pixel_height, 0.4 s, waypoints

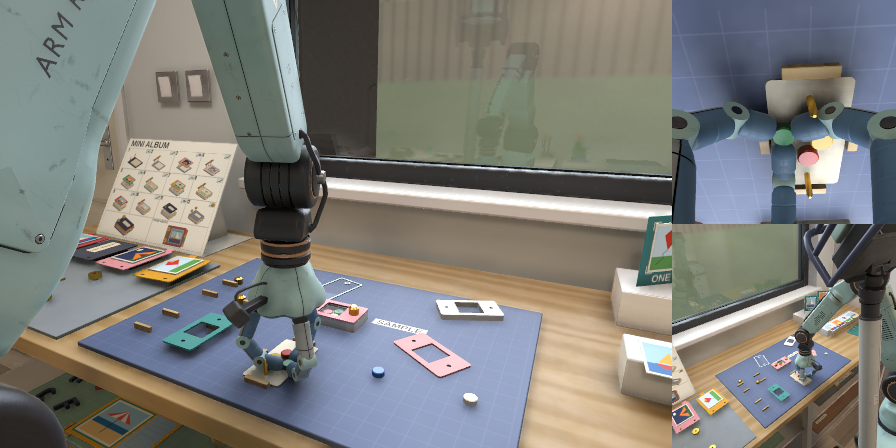R -62 329 507, -1 100 0, -49 0 87, 13, tips 0 -15 132, 13 7 132, -13 7 132. Base. Camera 338, 0 26 97, 100 0 0

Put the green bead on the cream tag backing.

R288367011500500500507t500497500i503501500m497502500 B499500500
